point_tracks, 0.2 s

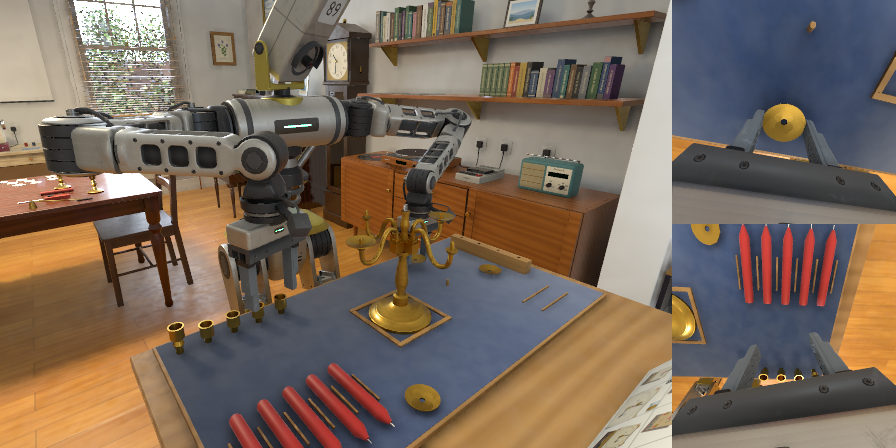R -98 103 593, 1 94 35, -61 28 -74, 69. L 215 88 1042, 1 94 34, -80 22 -56, 54. Base. Camera 1316, -1 -94 -35
0: (265.8, 216.6, 0.552)
1: (291.3, 278.9, 0.626)
2: (248.9, 302.6, 0.560)
10: (417.3, 213.6, 1.001)
11: (405.2, 259.3, 1.021)
12: (423.9, 252.1, 1.062)
base: (0.000, 0.000, 0.000)

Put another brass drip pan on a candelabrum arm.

0: (265.8, 216.8, 0.551)
1: (291.3, 279.1, 0.626)
2: (248.9, 302.8, 0.560)
10: (418.8, 200.3, 0.971)
11: (407.3, 247.0, 0.995)
12: (424.5, 241.3, 1.029)
